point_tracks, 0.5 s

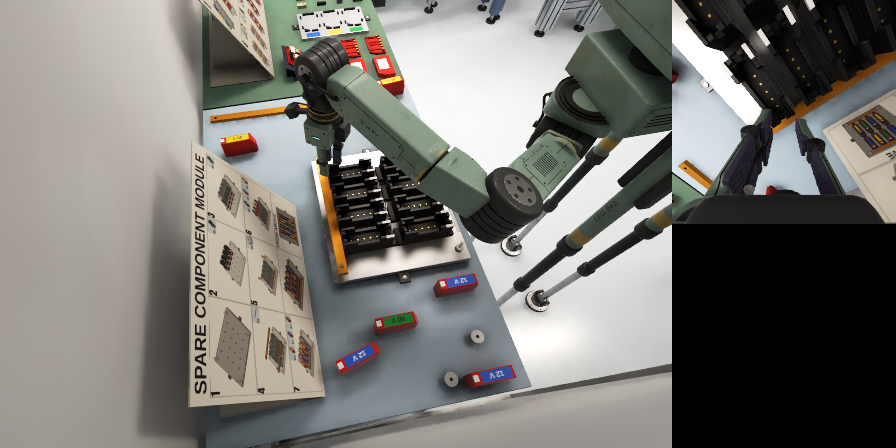R -18 -137 804, 2 49 87, -42 80 -44, 30. Base. Camera 1596, -2 -49 -87
0: (324.6, 122.1, 0.699)
1: (331.8, 153.6, 0.815)
2: (322.3, 169.7, 0.793)
base: (0.000, 0.000, 0.000)

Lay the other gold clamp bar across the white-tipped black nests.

0: (307.9, 94.4, 0.743)
1: (322.2, 132.3, 0.851)
2: (302.3, 138.4, 0.843)
